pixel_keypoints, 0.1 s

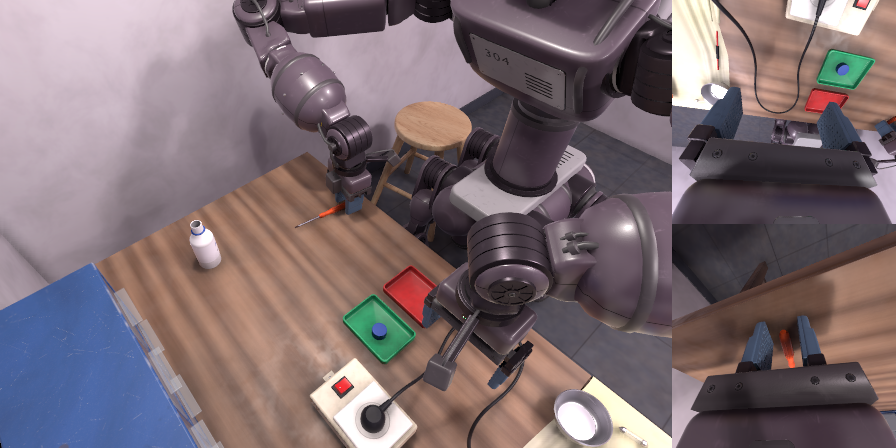R 28 -51 936, 1 66 75, 51 65 -57, 33. L 165 148 528, 1 67 75, -64 -56 51, 94. Camera 1405, -2 -66 -75

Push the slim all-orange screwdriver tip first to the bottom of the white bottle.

R512403502505455501518476501 L654595500595629500667725500
